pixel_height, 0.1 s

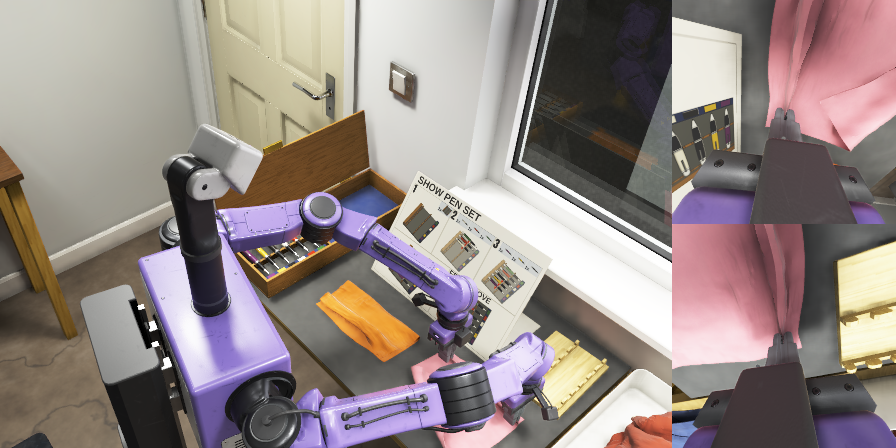R 383 1295 834, 0 100 0, 81 0 59, 2. L 261 1295 1000, 1 100 0, -76 1 -66, 2. Base. Camera 1309, 0 66 75, 100 0 0

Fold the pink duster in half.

R516404054500500501501 L447342052499501501502 B500500500
